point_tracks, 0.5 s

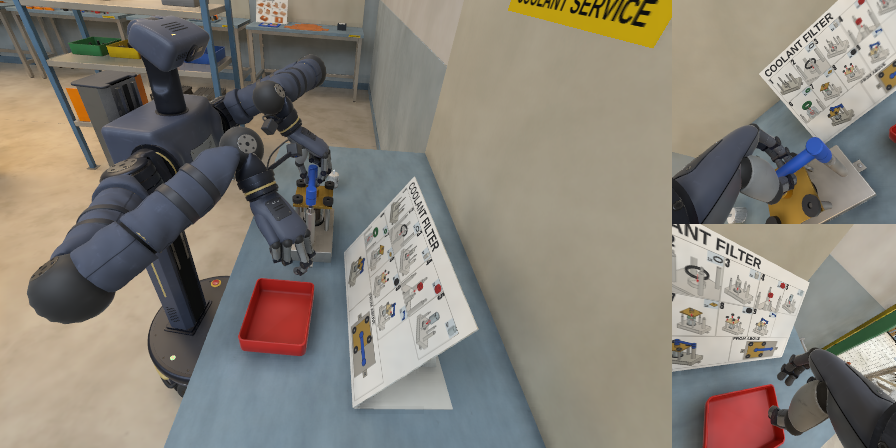R -86 67 623, -6 78 62, 72 47 -51, 38, tips 15 20 124, 24 73 125, 6 73 125, -10 40 66, -21 39 60. L -60 -114 836, -7 78 62, -100 -7 -1, 11, tips 16 -32 124, 23 -58 126, 6 -58 125, -10 -42 56, -22 -41 51. Base. Camera 1497, 6 -78 -62
0: (289.1, 207.4, 0.548)
1: (281.1, 250.1, 0.638)
2: (300.6, 265.6, 0.608)
3: (0.015, 0.020, 0.124)
4: (0.024, 0.073, 0.125)
5: (0.006, 0.073, 0.125)
6: (-0.010, 0.040, 0.066)
7: (-0.021, 0.039, 0.060)
10: (313.1, 134.8, 0.762)
11: (306.1, 178.4, 0.836)
12: (318.0, 179.3, 0.836)
13: (0.016, -0.032, 0.124)
14: (0.023, -0.058, 0.126)
15: (0.006, -0.058, 0.125)
16: (-0.010, -0.042, 0.056)
17: (-0.022, -0.041, 0.051)
base: (0.000, 0.000, 0.000)

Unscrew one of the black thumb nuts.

0: (289.9, 200.7, 0.564)
1: (281.7, 243.3, 0.653)
2: (301.3, 258.0, 0.624)
10: (324.2, 125.9, 0.787)
11: (318.4, 169.1, 0.861)
12: (325.9, 169.6, 0.862)
13: (0.019, -0.060, 0.113)
14: (0.021, -0.044, 0.120)
15: (0.005, -0.043, 0.119)
16: (-0.010, -0.043, 0.056)
17: (-0.021, -0.041, 0.052)
